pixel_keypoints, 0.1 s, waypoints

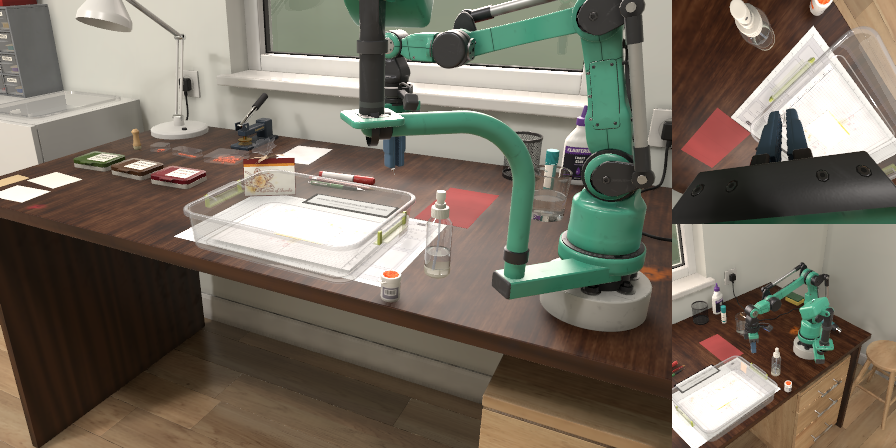R 95 -106 993, 3 93 35, -89 19 -41, 6. Camera 458, -1 -92 -39

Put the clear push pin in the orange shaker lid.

R570298450562408469555413465
